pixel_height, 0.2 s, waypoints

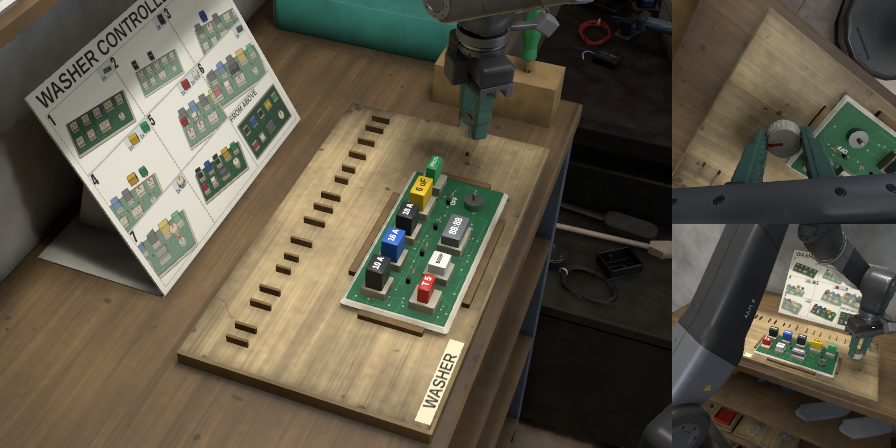R 192 815 1153, 0 100 1, 31 1 -95, 33. Base. Camera 918, 0 66 75, 100 0 0

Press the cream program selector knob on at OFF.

R474133107499471500467 B500500500
